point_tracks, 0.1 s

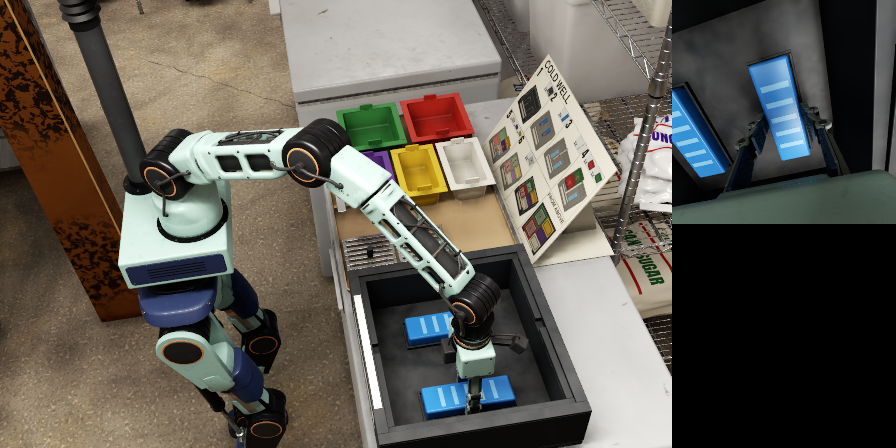R 250 318 1433, 9 69 71, 12 70 -70, 55. Base. Camera 1316, -9 -69 -72
0: (469.4, 355.1, 1.347)
1: (462.2, 374.5, 1.459)
2: (472.0, 408.6, 1.407)
base: (0.000, 0.000, 0.000)

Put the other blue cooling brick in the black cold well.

0: (469.5, 355.0, 1.347)
1: (461.4, 371.6, 1.464)
2: (472.9, 411.7, 1.402)
